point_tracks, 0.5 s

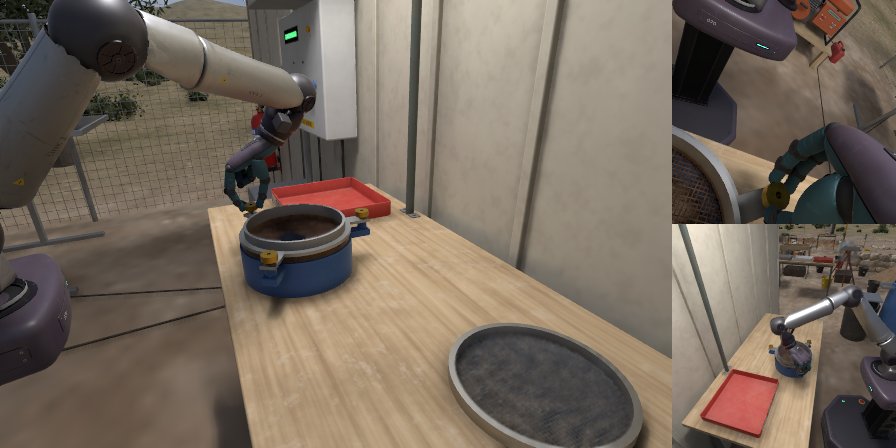R -178 -43 784, 4 92 39, -99 8 -7, 18, tips 15 29 124, 24 62 125, 6 61 125, -10 43 56, -22 41 51. Base. Camera 1162, -4 -92 -39
0: (241.1, 144.0, 0.738)
1: (258.3, 201.4, 0.786)
2: (240.0, 202.7, 0.783)
3: (0.015, 0.029, 0.124)
4: (0.024, 0.062, 0.125)
5: (0.006, 0.061, 0.125)
6: (-0.010, 0.043, 0.056)
7: (-0.022, 0.041, 0.051)
base: (0.000, 0.000, 0.000)

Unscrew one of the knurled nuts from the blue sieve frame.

0: (244.1, 144.2, 0.770)
1: (256.6, 200.0, 0.814)
2: (246.7, 199.9, 0.818)
3: (0.018, 0.050, 0.117)
4: (0.022, 0.051, 0.121)
5: (0.005, 0.052, 0.121)
7: (-0.021, 0.041, 0.051)
